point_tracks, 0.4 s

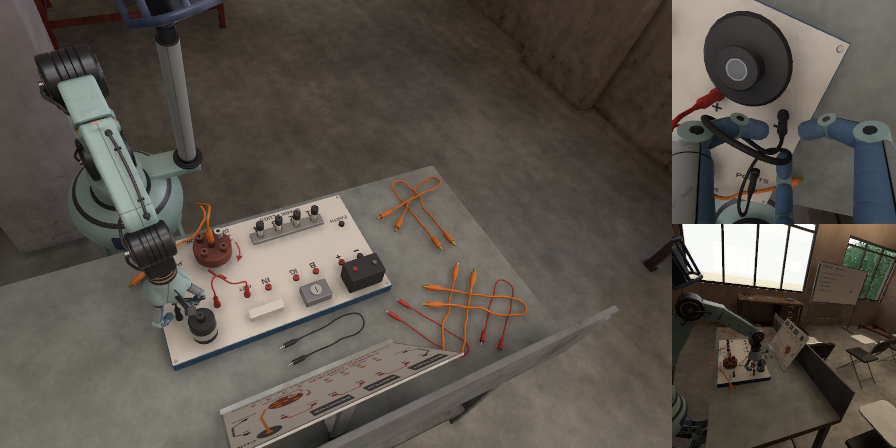R -365 191 1032, -10 61 78, -96 14 -24, 35, tips 0 -26 132, 21 12 132, -22 13 133. Base. Camera 1047, 10 -61 -79
0: (164.2, 280.0, 0.938)
1: (186.9, 304.9, 1.038)
2: (161.9, 309.4, 1.026)
3: (0.000, -0.026, 0.132)
4: (0.021, 0.012, 0.132)
5: (-0.022, 0.013, 0.133)
base: (0.000, 0.000, 0.000)

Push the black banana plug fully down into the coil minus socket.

0: (164.5, 280.8, 0.941)
1: (187.0, 305.7, 1.041)
2: (162.4, 310.1, 1.028)
3: (0.000, -0.025, 0.132)
4: (0.022, 0.012, 0.132)
5: (-0.021, 0.012, 0.132)
